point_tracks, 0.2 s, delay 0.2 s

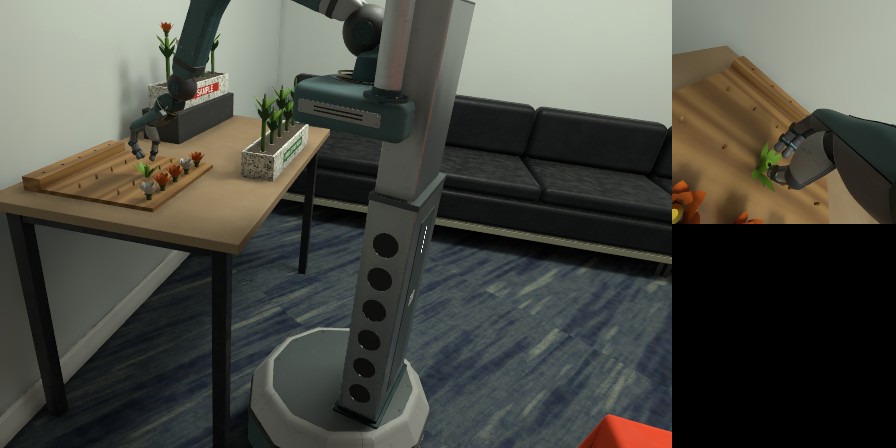R -540 -195 1315, -11 90 42, -95 -22 21, 21, tips 15 29 124, 23 64 125, 6 65 125. Base. Camera 1281, 11 -90 -43
0: (142.3, 112.0, 1.264)
1: (151.3, 155.6, 1.311)
2: (138.7, 152.9, 1.319)
3: (0.015, 0.029, 0.124)
4: (0.023, 0.064, 0.125)
5: (0.006, 0.065, 0.125)
base: (0.000, 0.000, 0.000)

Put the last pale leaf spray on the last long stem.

0: (142.6, 115.8, 1.268)
1: (151.6, 159.2, 1.315)
2: (138.9, 156.4, 1.323)
3: (0.014, 0.028, 0.124)
5: (0.006, 0.066, 0.125)
